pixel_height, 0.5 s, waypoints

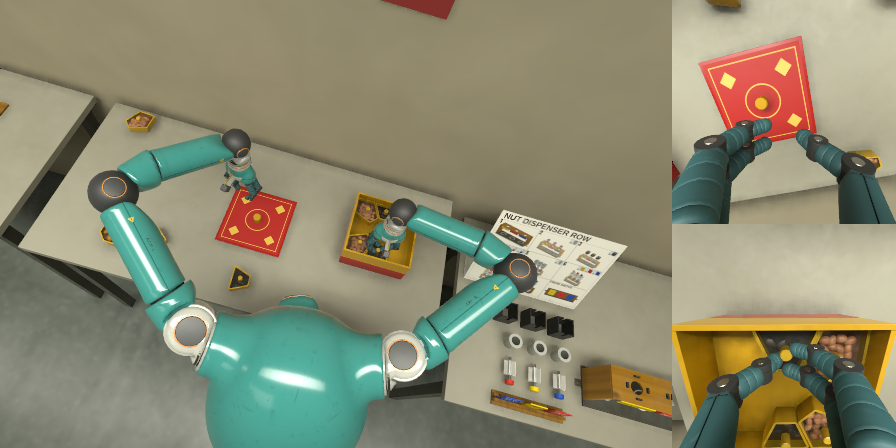R 293 1098 452, -2 100 -2, -98 -1 20, 2, tips 0 -10 145, 12 14 147, -12 5 144. L -133 1053 598, 1 100 1, -86 0 50, 26, tips 0 22 146, 12 -21 146, -12 -21 147. Base. Camera 1208, 13 89 43, 99 -14 0

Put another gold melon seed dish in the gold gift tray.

R379247107500500500506t500497500i500503500m500503500 L243189153500500500499t500501500i500500500m500500500 B500500500
